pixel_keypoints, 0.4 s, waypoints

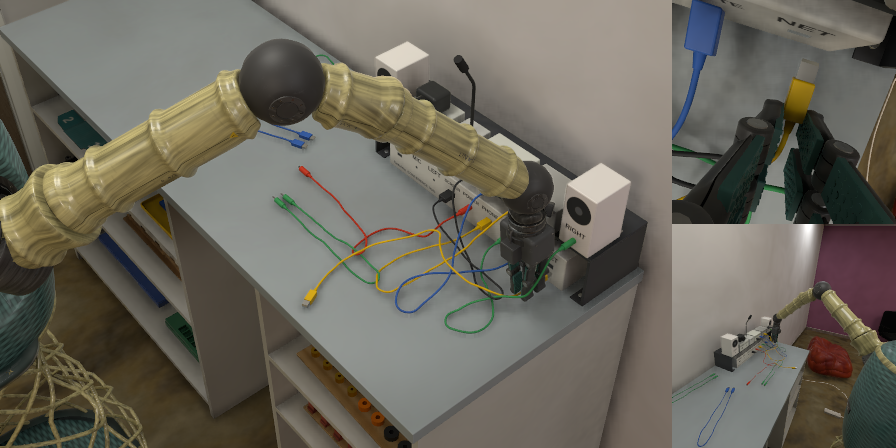R 341 105 1764, 14 71 69, 60 49 -63, 13. Base. Camera 2202, -4 -73 -68

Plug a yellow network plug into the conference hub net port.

R688513502684579499692588504 B500500500
